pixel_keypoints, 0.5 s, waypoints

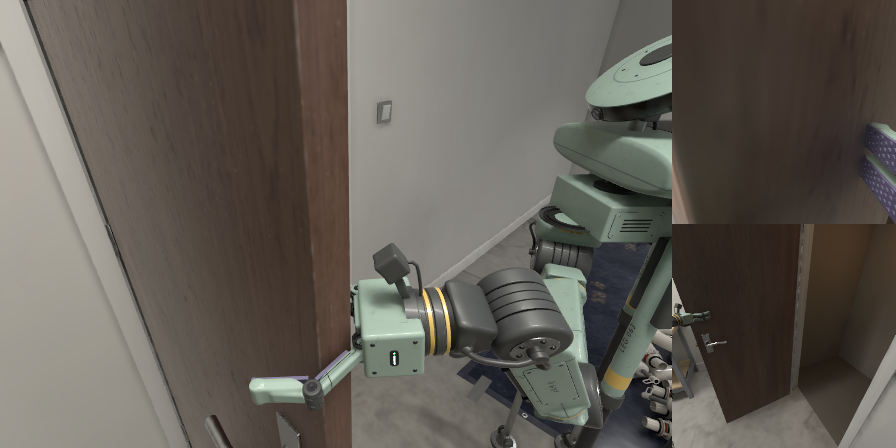R -69 108 335, -99 8 5, 1 -45 89, 120. Camera 1455, -3 -89 -45

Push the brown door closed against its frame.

R532661468389778449423606466
